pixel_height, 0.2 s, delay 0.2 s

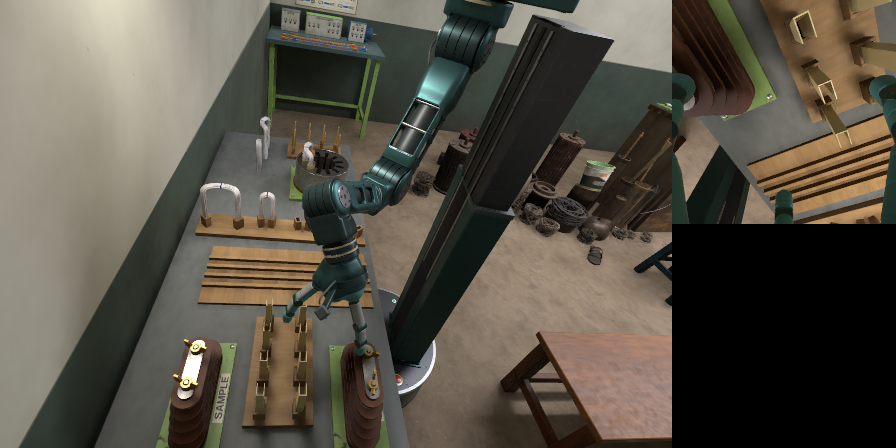R 78 555 387, -1 100 -1, -63 0 77, 148, tips 0 -86 152, 73 42 152, -73 42 153. Base. Camera 699, 10 64 76, 99 -16 0

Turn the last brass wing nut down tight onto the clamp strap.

R356302143501558499490t500510503i500500500m501500500 B500500500
